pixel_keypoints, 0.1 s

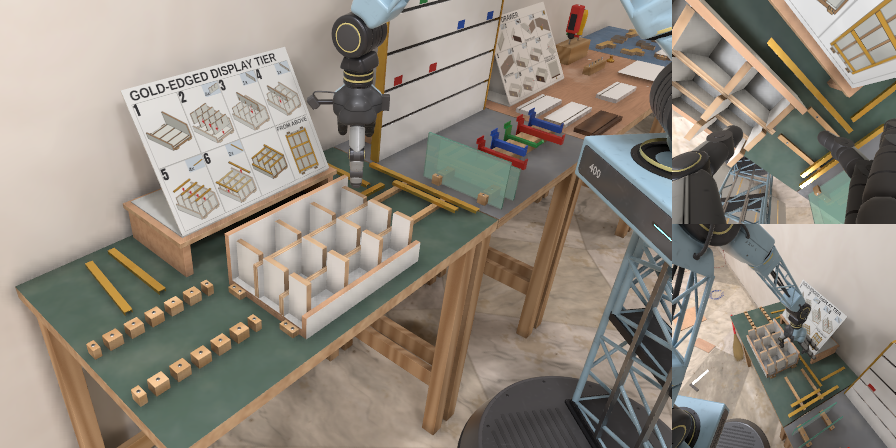R 43 -136 1282, -1 82 57, 2 -57 82, 102, tips 0 -68 176, 30 125 157, 0 57 178, -30 122 160. Base. Camera 768, 3 -84 -55

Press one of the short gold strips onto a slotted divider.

R521312540514404546529371531t500509500i500500500m500495500r500503498 B500500500
